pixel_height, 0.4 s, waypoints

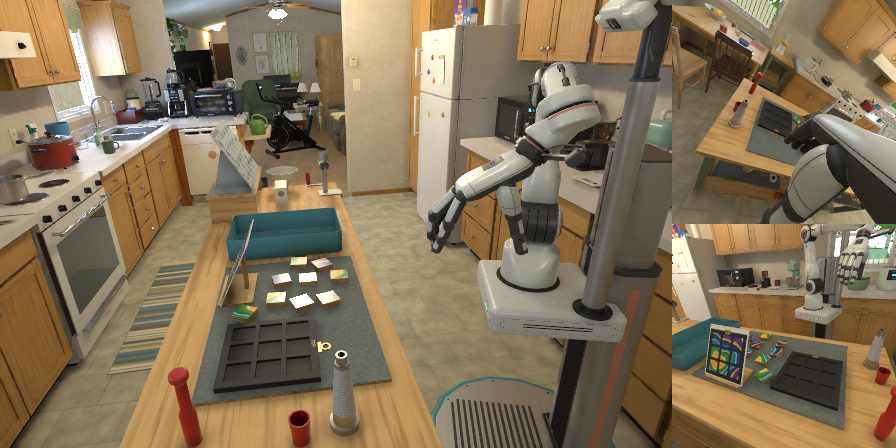R 270 378 764, -1 100 0, -98 -1 18, 136, tips 21 -16 175, 30 148 177, 6 149 178, -18 150 173, -40 147 146. Base. Camera 694, -2 38 92, 100 5 0

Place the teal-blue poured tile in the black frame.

R475244315500500499500t500500500 B595494500
